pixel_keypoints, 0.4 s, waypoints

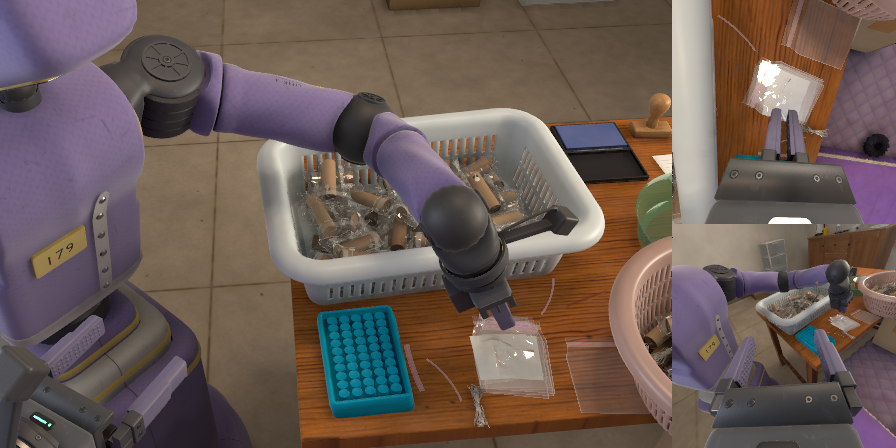R -156 98 534, 46 -56 69, 88 35 -31, 68. L 188 102 801, 42 60 68, 17 68 -71, 6. Camera 707, 0 -72 -69

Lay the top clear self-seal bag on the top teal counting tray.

R170872500 L657582554690694535680648552
